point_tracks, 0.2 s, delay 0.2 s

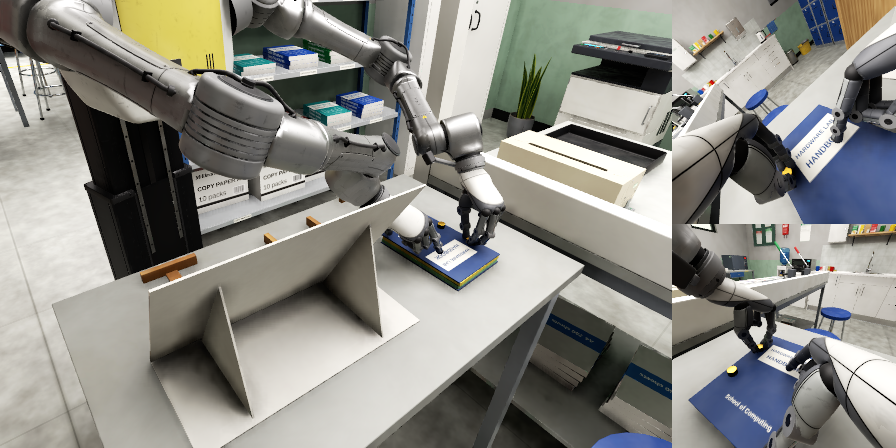R 175 33 927, 26 48 84, 81 36 -46, 73, tips 9 -12 132, 16 108 135, 7 47 81, -11 43 72. L 302 30 938, -3 85 52, -46 -48 75, 8, tips 16 -35 134, 25 -58 135, 10 -61 136, -11 -47 60. Base. Camera 565, 4 -84 -55
0: (408.3, 210.8, 0.826)
1: (395.9, 230.3, 0.948)
2: (433.9, 246.4, 0.906)
3: (0.009, -0.012, 0.132)
4: (0.016, 0.108, 0.135)
5: (0.007, 0.047, 0.081)
6: (-0.011, 0.043, 0.072)
10: (482.2, 188.1, 0.876)
11: (466.1, 233.2, 0.949)
12: (475.0, 239.6, 0.928)
13: (0.016, -0.035, 0.134)
14: (0.025, -0.058, 0.135)
15: (0.010, -0.061, 0.136)
16: (-0.011, -0.047, 0.060)
base: (0.000, 0.000, 0.000)

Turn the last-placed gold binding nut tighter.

0: (407.2, 216.4, 0.833)
1: (397.4, 236.1, 0.952)
2: (429.0, 250.1, 0.917)
3: (0.009, -0.006, 0.134)
4: (0.012, 0.097, 0.137)
5: (0.006, 0.047, 0.081)
6: (-0.010, 0.043, 0.071)
10: (482.9, 188.6, 0.877)
11: (466.7, 233.5, 0.950)
12: (475.5, 239.8, 0.929)
13: (0.016, -0.034, 0.134)
14: (0.025, -0.059, 0.135)
